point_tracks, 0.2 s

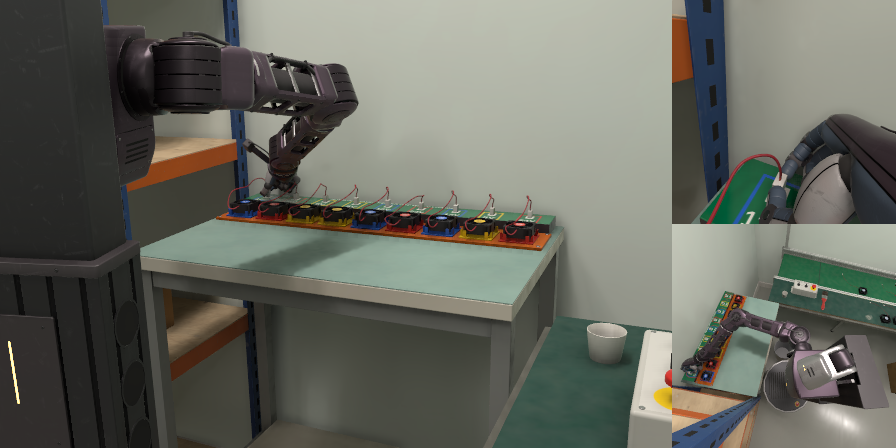R -156 -70 1661, -46 70 55, 40 -39 83, 3, tips 16 27 90, 15 49 91, 5 38 53, -9 36 47, -18 35 42. Base. Camera 379, -3 -97 -25
0: (289.1, 152.9, 1.595)
1: (264.6, 194.1, 1.651)
2: (269.5, 190.5, 1.670)
3: (0.016, 0.027, 0.090)
4: (0.015, 0.049, 0.091)
5: (0.005, 0.038, 0.053)
6: (-0.009, 0.036, 0.047)
7: (-0.018, 0.035, 0.042)
base: (0.000, 0.000, 0.000)

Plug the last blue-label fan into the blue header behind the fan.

0: (286.6, 151.7, 1.596)
1: (264.8, 194.3, 1.653)
2: (269.0, 191.2, 1.669)
3: (0.016, 0.033, 0.088)
4: (0.016, 0.043, 0.089)
